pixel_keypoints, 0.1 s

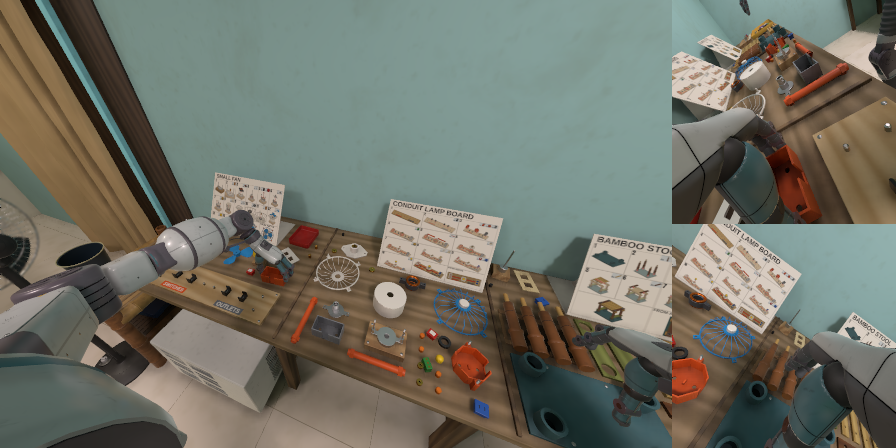R 554 314 467, 1 80 60, 34 -56 75, 119, tips 21 -14 152, 30 130 154, 6 130 154. L -253 204 920, 0 80 61, -97 -15 20, 94, tips 21 0 153, 34 -114 155, 9 -114 154. Base. Camera 1551, 0 -80 -60

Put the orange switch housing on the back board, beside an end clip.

R810682500t500500500i500500500m500500500 L433541499427568497449575501t501468500i499516501m500515499 B500500500
